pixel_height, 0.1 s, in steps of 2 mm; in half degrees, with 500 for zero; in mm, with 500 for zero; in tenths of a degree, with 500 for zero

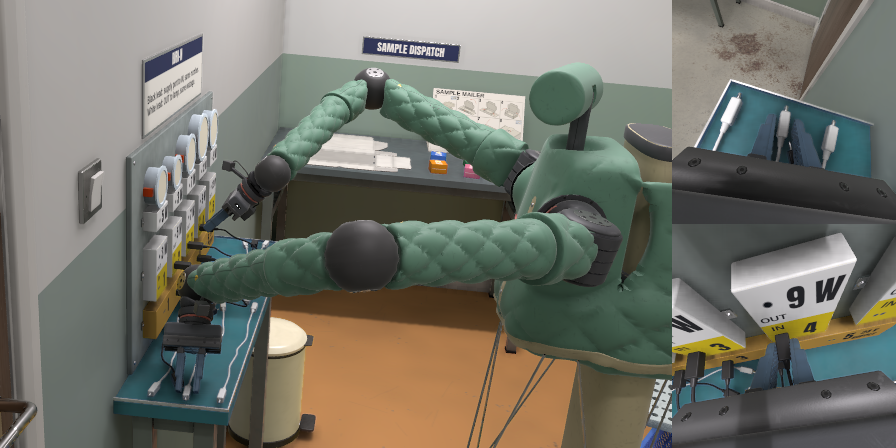R -257 675 1861, -71 71 5, 6 -1 100, 17. L -220 824 1349, 2 71 -71, -100 0 -3, 22. Base. Camera 1591, 3 33 94, 100 -8 0

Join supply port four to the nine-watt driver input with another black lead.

R210224458500501499511 L187385383500499500478 B500500500
